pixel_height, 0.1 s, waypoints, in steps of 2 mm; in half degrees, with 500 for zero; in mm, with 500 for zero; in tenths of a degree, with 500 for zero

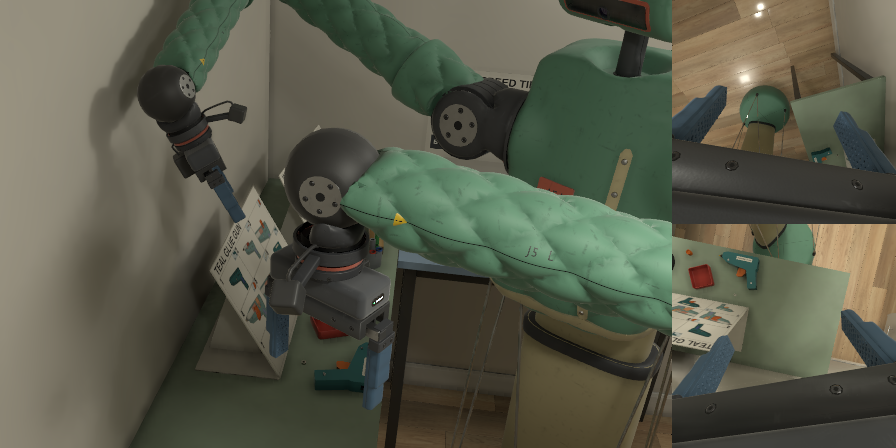R -147 551 1123, 46 89 6, 28 -8 -96, 110. L 14 473 593, 0 100 0, -79 0 62, 110. Base. Camera 1888, 3 46 89, 100 -5 0

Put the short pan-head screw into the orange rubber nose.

R251228636524548475500 L323367708500500500500 B500500501
